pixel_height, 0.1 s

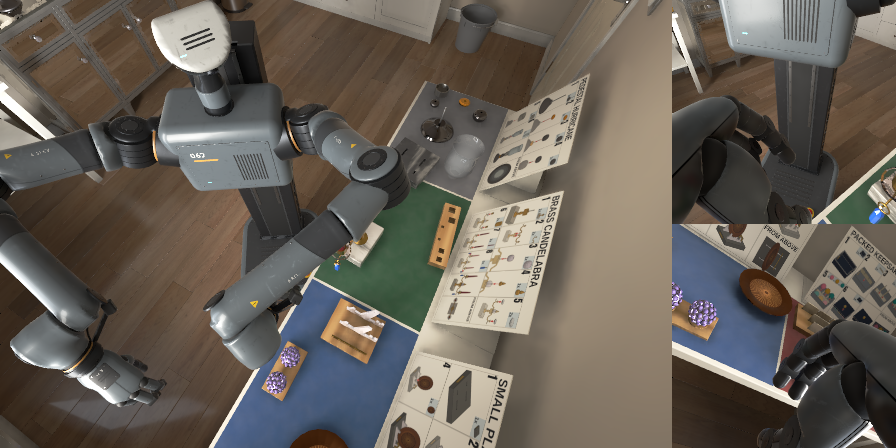R -409 773 17, 0 100 0, 76 0 -65, 38, tips 17 20 123, 26 74 125, 6 74 125, -13 40 66. L -115 719 218, 43 84 33, 68 -6 -73, 24, tips 17 -19 123, 26 -74 125, 6 -43 75, -13 -40 67. Base. Camera 996, 0 89 45, 100 0 0

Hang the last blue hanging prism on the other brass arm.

R149376223t500500500i500500500m500500500r500500500 L283280286500500500501t500500500i500500500m500500500r500500500 B500500500
